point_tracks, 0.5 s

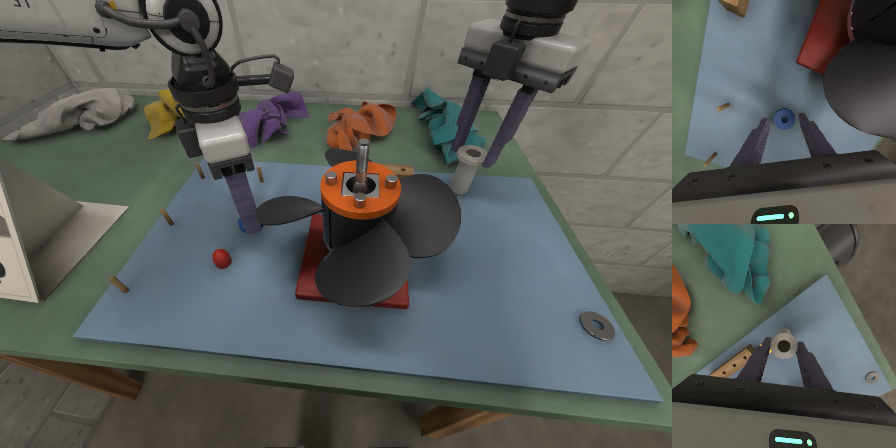R 229 -122 451, 0 67 75, 63 58 -51, 48. L -142 -20 440, 0 67 74, 41 68 -61, 56. Base. Head 0 48. Camera 355, 0 -67 -74
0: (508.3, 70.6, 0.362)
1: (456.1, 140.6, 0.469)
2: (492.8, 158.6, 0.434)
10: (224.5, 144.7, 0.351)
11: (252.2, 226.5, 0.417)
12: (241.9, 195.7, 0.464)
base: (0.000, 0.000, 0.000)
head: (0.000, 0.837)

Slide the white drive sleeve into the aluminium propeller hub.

0: (531.2, 11.0, 0.311)
1: (469.6, 105.9, 0.415)
2: (505.9, 120.6, 0.385)
10: (224.3, 144.7, 0.351)
11: (252.1, 226.5, 0.417)
12: (241.8, 195.7, 0.463)
head: (-0.001, 0.836)
